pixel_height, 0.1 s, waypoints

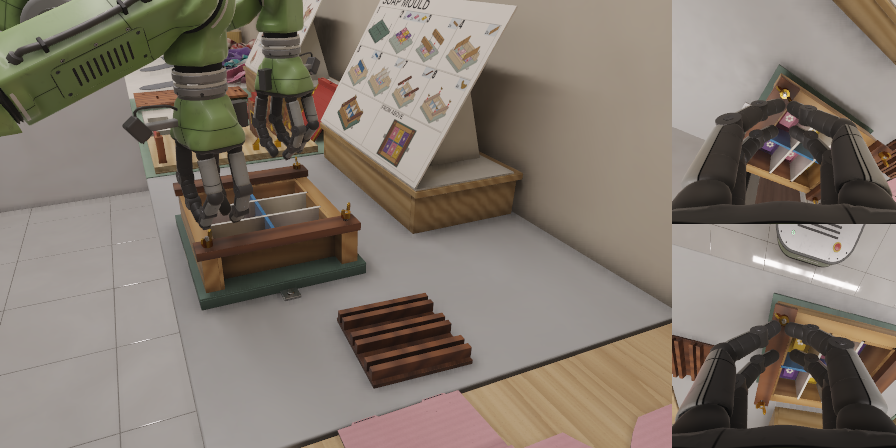R -153 284 595, 0 100 0, -61 0 79, 3, tips 21 -10 144, 18 9 145, -18 14 146, -18 -14 146. L -84 282 845, 1 100 -1, 81 -1 -59, 1, tips 16 10 145, 18 -7 144, -18 -14 147, -18 14 147. Base. Camera 407, 0 45 89, 100 1 0

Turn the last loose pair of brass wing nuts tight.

R222202134500481500509t498497502i500505502m500500500r500499500 L282140135500478500510t503504501i500493502m500500500r500500500 B501500500
